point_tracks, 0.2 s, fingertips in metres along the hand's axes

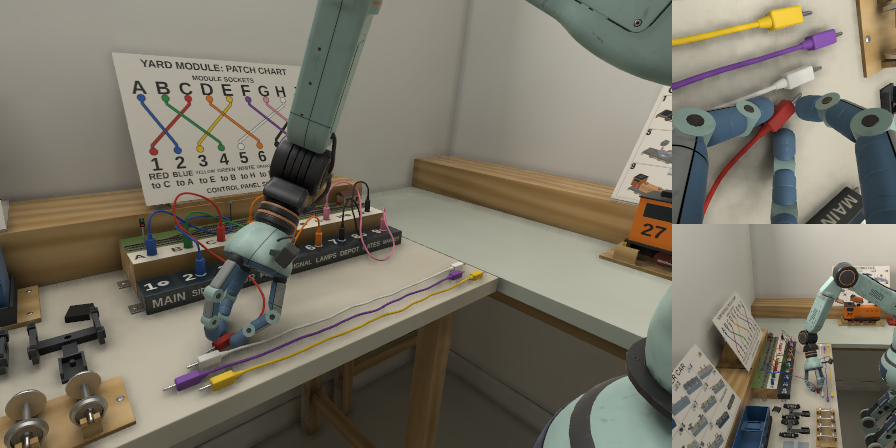R -145 141 513, -38 90 -23, -93 -38 5, 21, tips 0 -18 146, 16 9 146, -16 10 147. Base. Camera 326, 4 -94 -33
0: (262.8, 247.1, 0.541)
1: (238.4, 336.7, 0.512)
2: (210.2, 324.7, 0.514)
3 thumb: (0.000, -0.018, 0.146)
4 index: (0.016, 0.009, 0.146)
5 middle: (-0.016, 0.010, 0.147)
base: (0.000, 0.000, 0.000)

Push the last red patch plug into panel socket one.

0: (262.6, 249.7, 0.542)
1: (235.6, 338.0, 0.514)
2: (213.5, 328.7, 0.515)
3 thumb: (0.000, -0.013, 0.147)
4 index: (0.012, 0.007, 0.147)
5 middle: (-0.011, 0.007, 0.147)
